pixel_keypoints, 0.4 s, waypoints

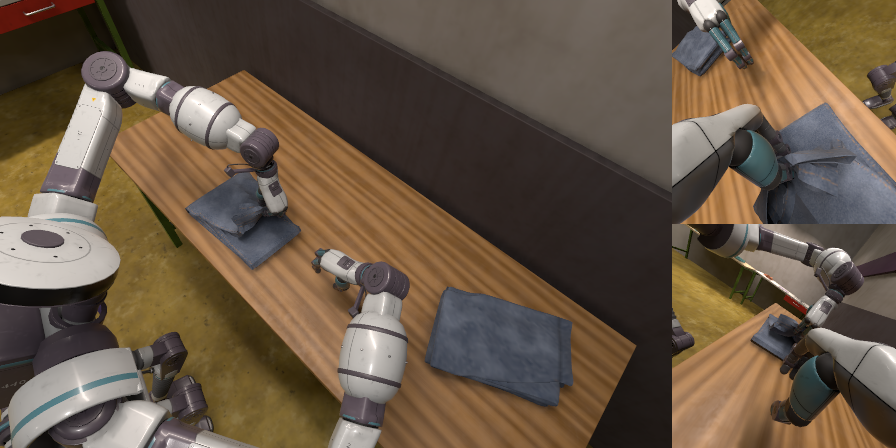R -22 153 1082, -22 39 90, -68 -72 14, 50, tips 21 23 153, 29 93 154, 6 93 154. L -225 -49 1206, -34 25 91, -63 -78 -2, 2, tips 22 -41 154, 32 -63 155, 7 -63 154. Base. Camera 1102, 3 -56 -83

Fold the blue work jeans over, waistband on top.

R501560501500591500484564501t500499500i500500500m500501499 L442474515434487514436492514t503465487i496523490m500510495
